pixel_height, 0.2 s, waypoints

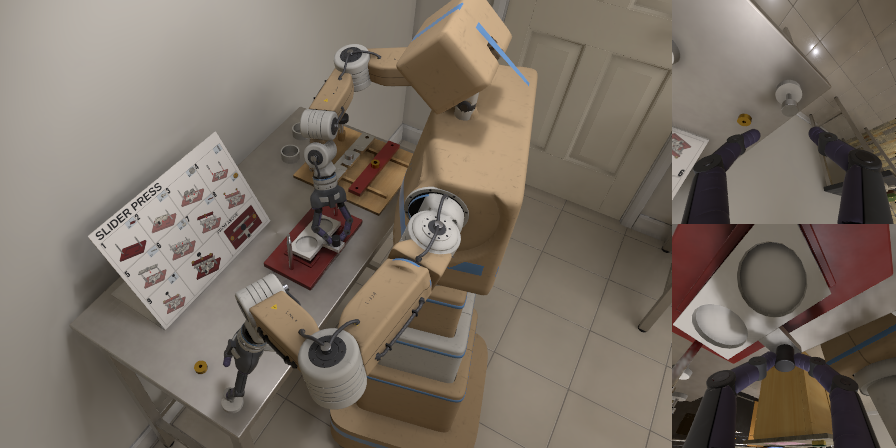R -1 1138 927, 15 90 -40, 95 -2 32, 16, tips 0 -16 145, 0 17 146. L -223 1103 521, -41 91 -9, 21 0 -98, 56, tips 0 37 146, 0 -36 147. Base. Camera 1200, 0 76 65, 100 0 0

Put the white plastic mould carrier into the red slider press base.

R334238057500500502485t500523489i500466482 L228377096500499499499t500501500i500500500 B500499500
